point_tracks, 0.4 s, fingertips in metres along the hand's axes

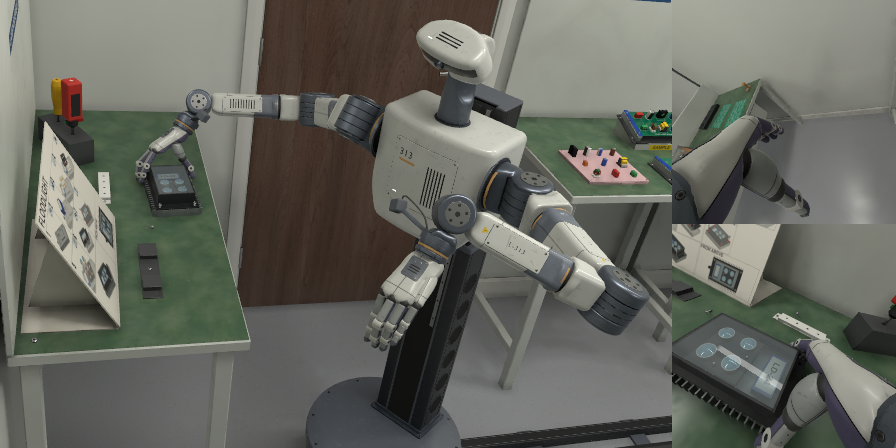R -458 -124 2176, 1 98 22, -90 11 -42, 96, tips 17 -22 118, 24 115 119, 6 114 121, -12 116 117, -28 108 99. L 97 174 1422, -14 83 53, 63 -34 70, 96, tips 15 12 123, 21 -106 124, 4 -106 125, -13 -107 122, -28 -104 102. Base. Camera 1130, 14 -84 -53
0: (162.9, 132.7, 2.150)
1: (186.5, 175.5, 2.201)
2: (144.0, 179.0, 2.151)
3 thumb: (0.017, -0.022, 0.118)
4 index: (0.024, 0.115, 0.119)
5 middle: (0.006, 0.114, 0.121)
6 ring: (-0.012, 0.116, 0.117)
7 little: (-0.028, 0.108, 0.099)
10: (403.1, 266.9, 1.358)
11: (408.8, 308.2, 1.462)
12: (370.6, 336.1, 1.381)
13 thumb: (0.015, 0.012, 0.123)
14 index: (0.021, -0.106, 0.124)
15 middle: (0.004, -0.106, 0.125)
16 ring: (-0.013, -0.107, 0.122)
17 little: (-0.028, -0.104, 0.102)
base: (0.000, 0.000, 0.000)

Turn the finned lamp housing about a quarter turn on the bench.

0: (177.5, 124.6, 2.207)
1: (196.9, 169.2, 2.241)
2: (154.2, 166.9, 2.217)
3 thumb: (0.015, 0.002, 0.125)
4 index: (0.020, 0.092, 0.125)
5 middle: (0.004, 0.104, 0.123)
6 ring: (-0.014, 0.114, 0.119)
7 little: (-0.028, 0.109, 0.099)
10: (402.5, 266.1, 1.359)
11: (408.3, 307.4, 1.463)
12: (370.1, 335.3, 1.382)
